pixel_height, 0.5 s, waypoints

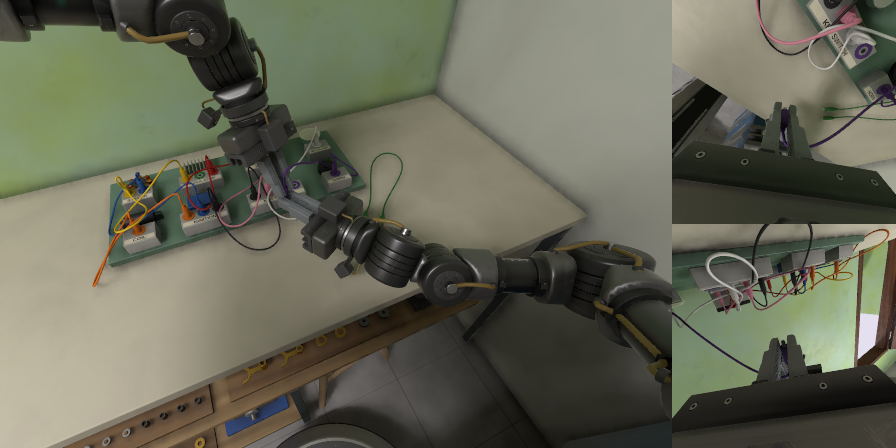R -83 398 388, -82 0 57, -57 0 -82, 11. L -91 371 393, 28 94 -20, 58 1 82, 11. Base. Camera 534, 0 77 64, 100 0 0

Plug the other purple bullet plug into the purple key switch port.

R288199136500501500512 L281186163500500500489 B500500500
